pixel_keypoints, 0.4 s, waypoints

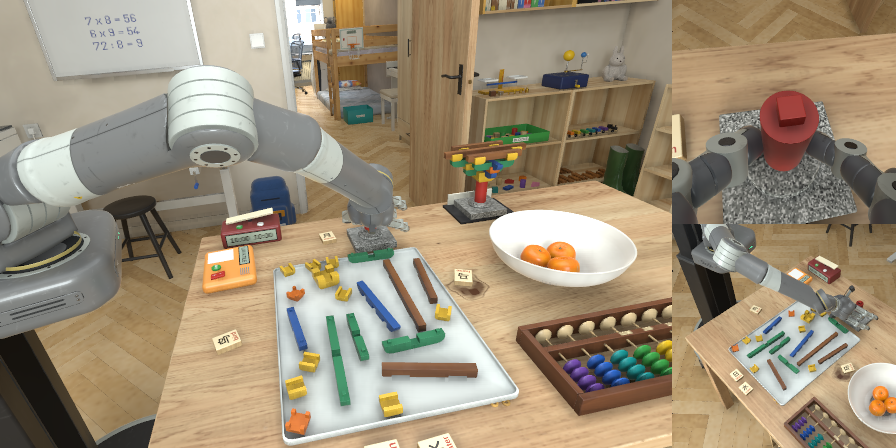R 93 -13 1075, 7 21 97, 100 -7 -6, 29, tips 0 -26 176, 30 94 176, 0 26 178, -30 95 176. Base. Camera 552, -7 -89 -45

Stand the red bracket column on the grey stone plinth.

R533477501527494501539493502t500507498i500500500m500489497r500500500 B500500500
